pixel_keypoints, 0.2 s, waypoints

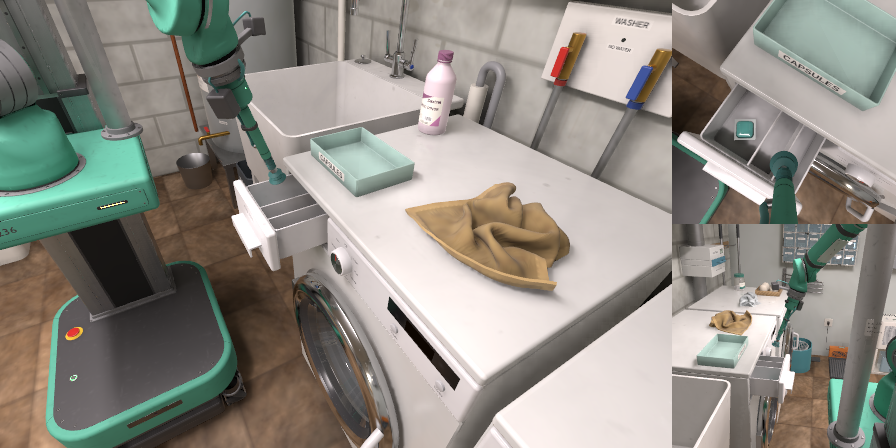R -108 -84 645, 22 61 76, 93 10 -36, 40. Camera 1237, 1 -78 -63

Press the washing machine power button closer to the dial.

R421384430438453451466461442
